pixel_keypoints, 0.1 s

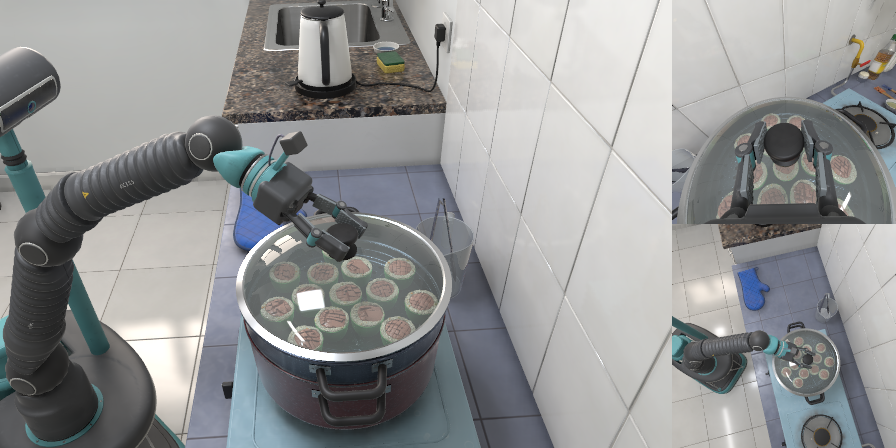R 15 19 749, 81 57 -12, -49 55 -68, 44. Camera 852, -3 -79 -61

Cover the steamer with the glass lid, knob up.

R441448504518506499499539508
